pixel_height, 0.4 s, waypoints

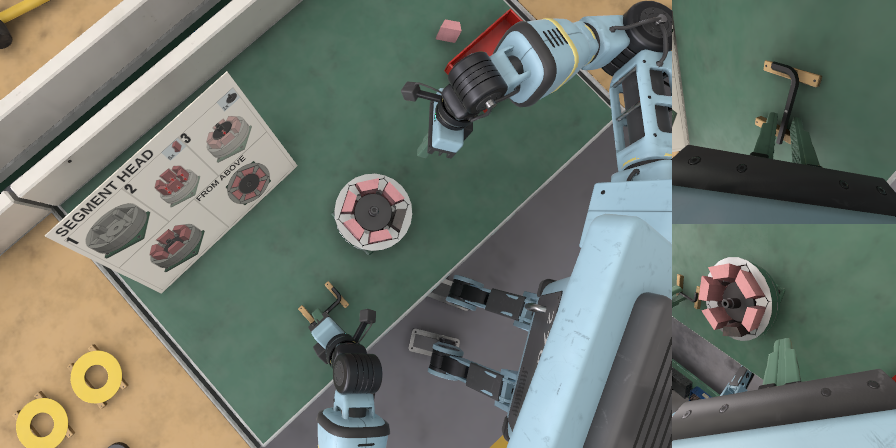R 177 882 237, -22 94 -26, 12 30 95, 0. L -28 1021 -103, -33 87 38, 58 50 -64, 19. Base. Camera 1042, 0 99 10, 100 0 0

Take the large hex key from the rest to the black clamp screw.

R423149161 L321316019499500499481 B500500500
